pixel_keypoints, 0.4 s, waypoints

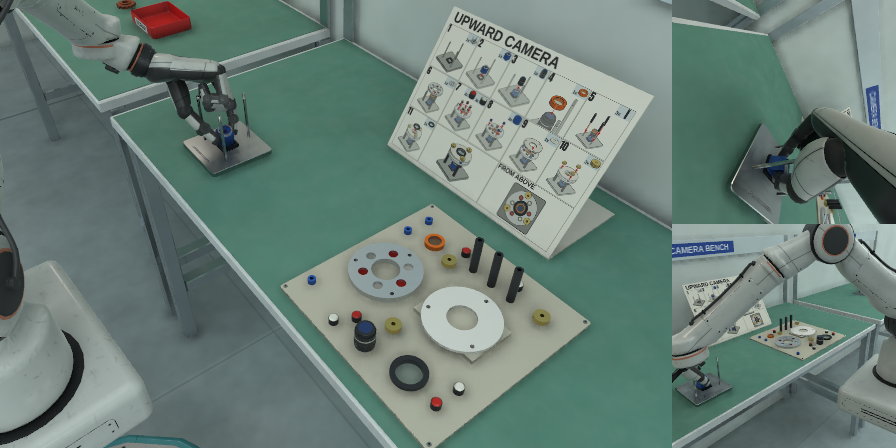R -234 -193 1214, 41 85 34, 79 -51 33, 9, tips 18 45 176, 24 86 178, 10 64 89, -15 61 79, -31 59 72. Camera 720, 0 -73 -68

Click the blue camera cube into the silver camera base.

R359279500383363501391356498t508529490i504469487m500500500r500500500l501500500
